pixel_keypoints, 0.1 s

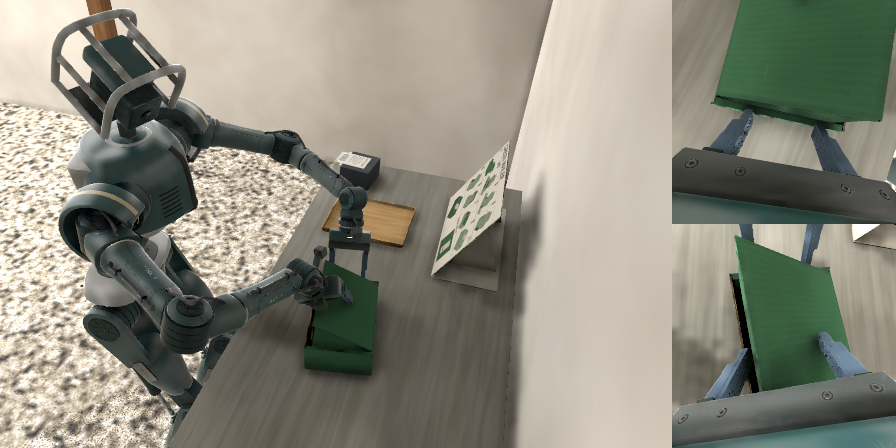R -12 194 1405, 30 39 87, 95 -15 -26, 85. L 31 136 1528, -7 98 18, -99 -8 7, 75. Base. Camera 1136, 2 -79 -62

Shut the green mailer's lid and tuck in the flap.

R481596503475619502512615507 L512514503494575505525579505 B500500500
